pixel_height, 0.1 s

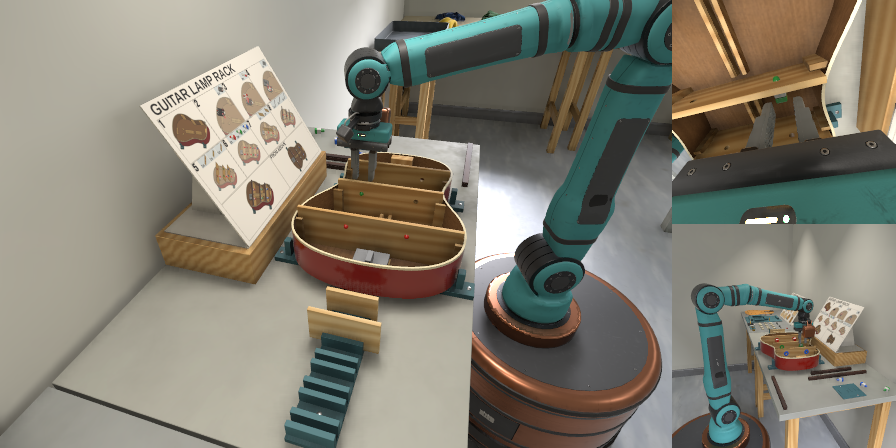R 54 446 789, 0 100 1, -95 0 32, 25. Camera 549, -1 60 80, 100 2 0

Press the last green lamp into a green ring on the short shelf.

R356153128499515500507
